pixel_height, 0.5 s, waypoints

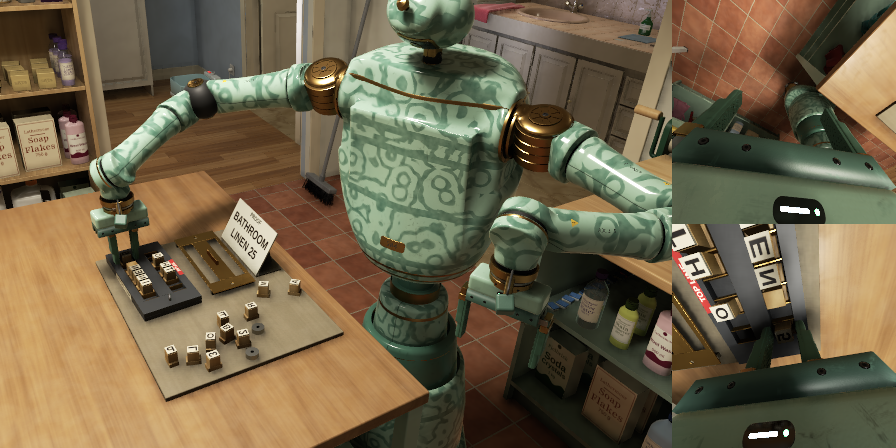R -443 751 1162, 0 100 0, -82 0 -57, 32. L 281 617 741, 0 100 0, -83 0 56, 110. Base. Camera 799, 2 49 87, 100 -4 0

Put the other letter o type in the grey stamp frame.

R125246076500501500500 L495342182500500500500 B500500501
